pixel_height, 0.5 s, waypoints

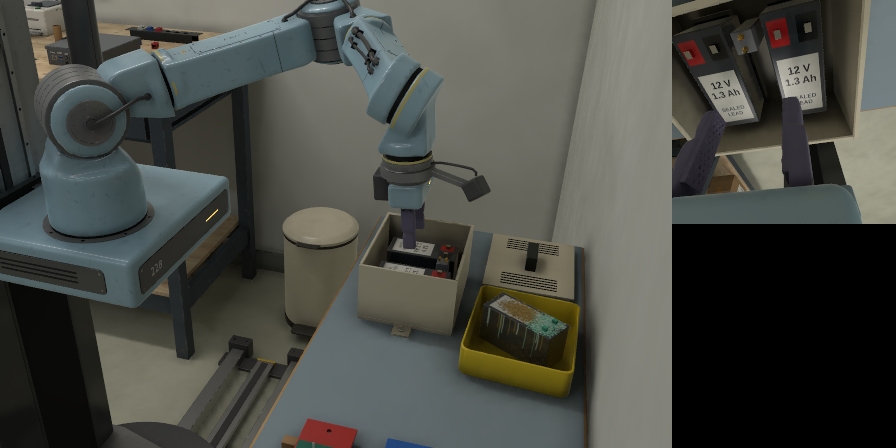R 106 439 793, 9 99 -3, -30 -1 -96, 50. Camera 544, 1 47 88, 100 -1 0

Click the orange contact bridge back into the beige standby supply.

R407193107490501466506
